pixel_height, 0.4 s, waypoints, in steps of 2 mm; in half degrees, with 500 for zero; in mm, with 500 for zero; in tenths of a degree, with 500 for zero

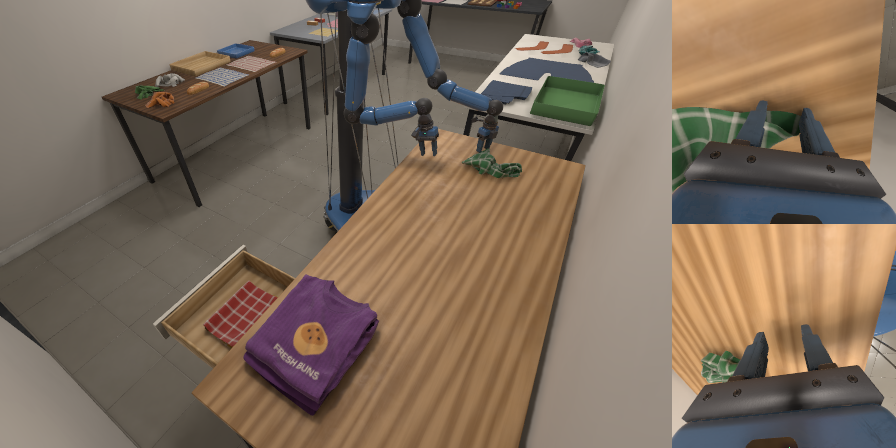R 411 886 1423, 22 97 -14, -81 26 52, 48. L 746 980 1600, 0 100 0, 88 0 47, 47. Base. Camera 1798, -3 68 73, 100 4 0

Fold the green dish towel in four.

R428152456 L482148406 B500500500
